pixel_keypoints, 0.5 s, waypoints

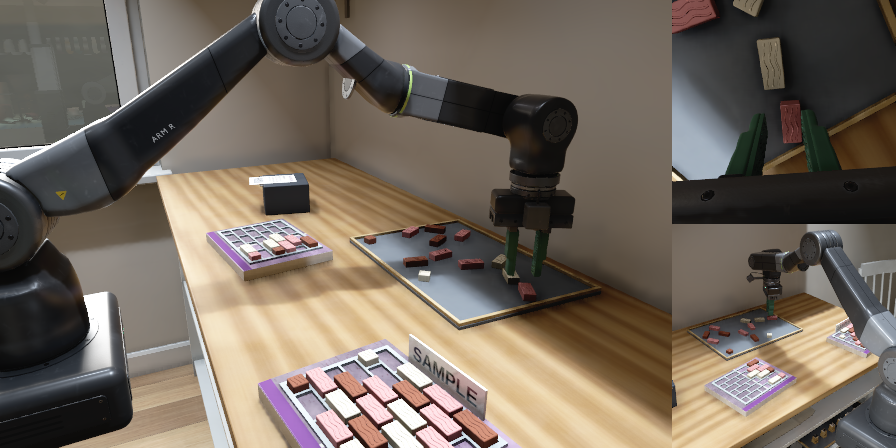R 294 67 776, 1 95 33, 99 3 -12, 28. Base. Camera 370, -2 -95 -32

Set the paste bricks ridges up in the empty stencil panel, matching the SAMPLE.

R699457498674567499706568498 B500500500
